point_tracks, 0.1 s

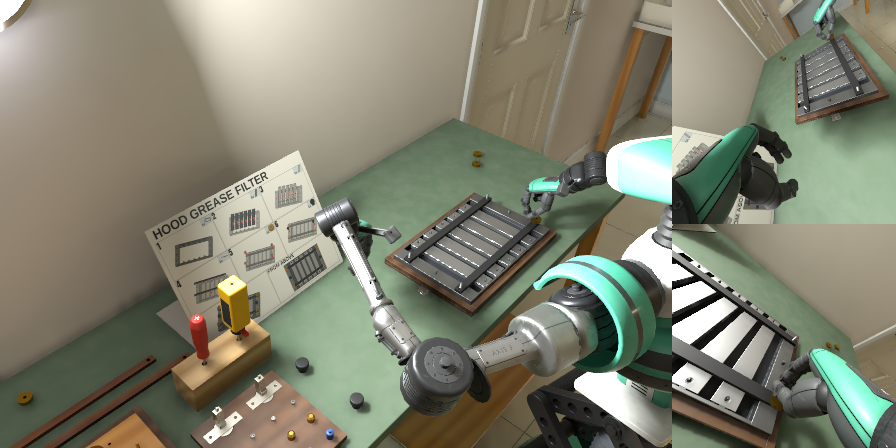R 520 -21 1540, -3 78 63, -68 -47 56, 0, tips 27 52 118, 21 56 125, 7 57 124, -10 43 56, -22 41 51. L 46 82 1245, -2 78 62, -33 58 -74, 30, tips 15 -24 124, 24 -69 125, 6 -69 125, -10 -40 66, -21 -39 60. Base. Camera 991, 1 -78 -62
0: (544.2, 177.0, 1.465)
1: (536.1, 216.6, 1.534)
2: (529.5, 213.1, 1.545)
3: (0.027, 0.052, 0.118)
4: (0.021, 0.056, 0.125)
5: (0.007, 0.057, 0.124)
6: (-0.010, 0.043, 0.056)
7: (-0.022, 0.041, 0.051)
10: (359.2, 217.3, 1.170)
11: (352.9, 269.3, 1.227)
12: (359.9, 254.5, 1.264)
13: (0.015, -0.024, 0.124)
14: (0.024, -0.069, 0.125)
15: (0.006, -0.069, 0.125)
16: (-0.010, -0.040, 0.066)
17: (-0.021, -0.039, 0.060)
base: (0.000, 0.000, 0.000)

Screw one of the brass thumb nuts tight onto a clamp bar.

0: (544.9, 177.5, 1.463)
1: (537.2, 217.2, 1.532)
2: (530.5, 213.7, 1.543)
3: (0.019, 0.052, 0.116)
4: (0.021, 0.049, 0.123)
5: (0.006, 0.048, 0.120)
6: (-0.010, 0.044, 0.054)
7: (-0.022, 0.042, 0.049)
10: (359.4, 217.5, 1.169)
11: (353.0, 269.5, 1.225)
12: (360.1, 254.6, 1.263)
14: (0.024, -0.068, 0.125)
17: (-0.021, -0.039, 0.059)
